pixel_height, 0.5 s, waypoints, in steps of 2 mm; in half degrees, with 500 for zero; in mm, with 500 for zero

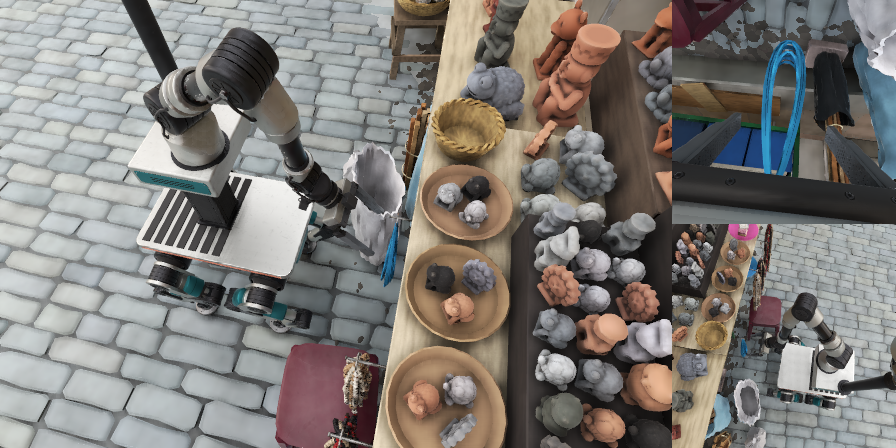R 69 969 544, 65 75 -16, 24 0 97, 128. Camera 1669, -3 86 51, 100 4 0

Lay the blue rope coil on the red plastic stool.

R385255283498500495500
